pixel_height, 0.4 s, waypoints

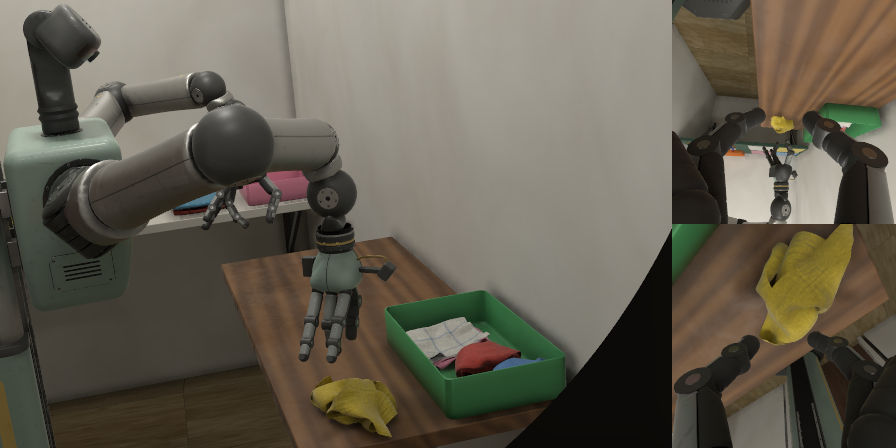R -42 571 1345, -2 100 -4, -37 -4 -93, 44, tips 0 -32 145, 23 103 129, 0 30 147, -23 100 131. L -209 491 1815, 17 82 -55, 95 0 30, 34, tips 0 27 145, 23 -102 129, 0 -25 147, -23 -102 129. Base. Camera 686, -3 27 96, 100 9 0

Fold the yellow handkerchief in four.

R340337110497527501498t500501500i500500501m500499500r500504497 L256217195500500500501t500499500i500499499m500500500r500500501 B500500500
